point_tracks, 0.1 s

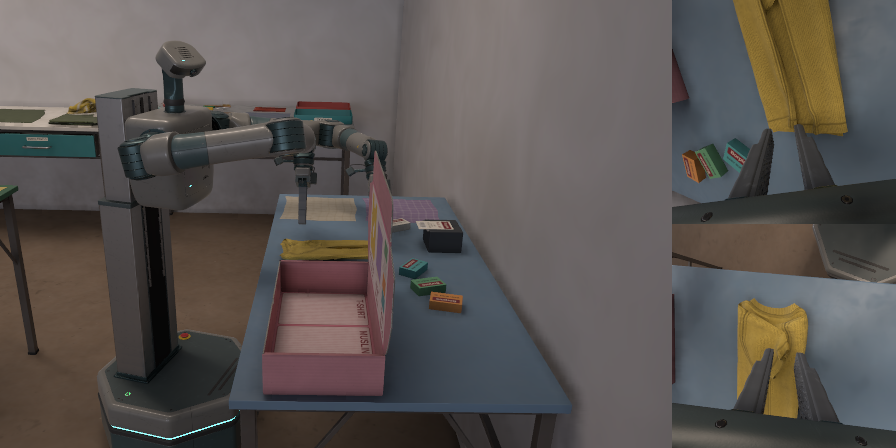R -111 -12 1957, -2 100 -8, -2 8 100, 28. L 136 14 1925, 3 99 -14, 0 14 99, 28. Base. Camera 752, 3 -94 -34
0: (302.1, 183.2, 1.966)
1: (301.0, 218.8, 1.933)
2: (301.5, 220.0, 1.981)
10: (375.5, 190.9, 1.943)
11: (376.5, 228.4, 1.949)
12: (377.5, 226.3, 1.901)
base: (0.000, 0.000, 0.000)

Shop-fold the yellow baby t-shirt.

0: (302.2, 182.6, 1.965)
1: (301.0, 218.3, 1.932)
2: (301.5, 219.4, 1.980)
10: (375.7, 190.7, 1.942)
11: (376.6, 228.1, 1.949)
12: (377.7, 226.1, 1.901)
